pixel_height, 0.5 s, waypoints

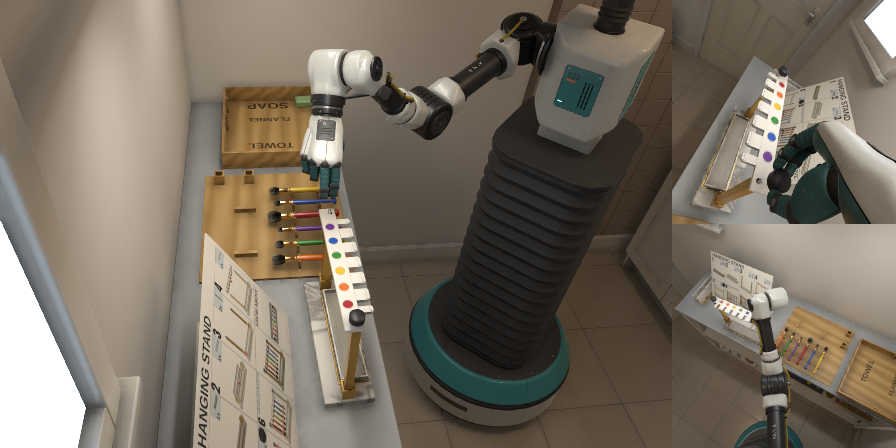R 27 717 882, 0 100 -1, -6 -1 -100, 21, tips 15 29 124, 23 65 125, 6 65 125, -10 42 56, -22 42 51. Base. Camera 1016, 4 68 73, 100 -6 0

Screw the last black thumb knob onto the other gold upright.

R327187298500500500485t500512497i499495499m500495498r499500501l500500500 B501499500
